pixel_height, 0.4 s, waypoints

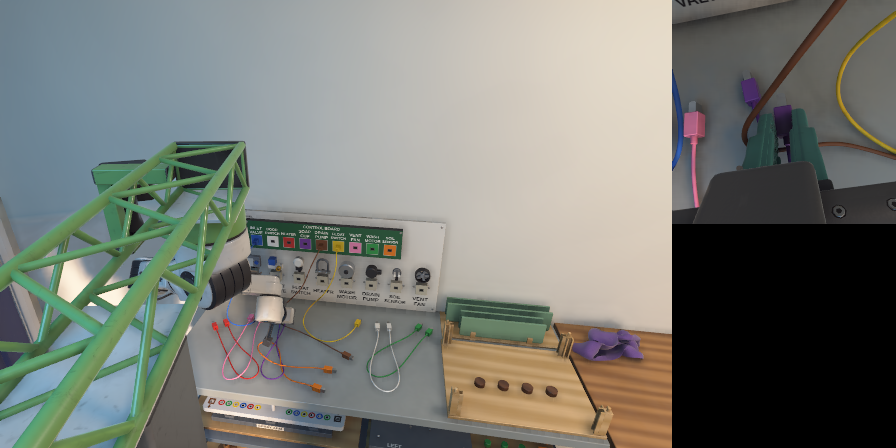R -173 882 1152, 11 68 72, 99 0 -15, 15. Base. Camera 930, 0 42 91, 100 0 0

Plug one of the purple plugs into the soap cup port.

R279324060500500500485 B500500500
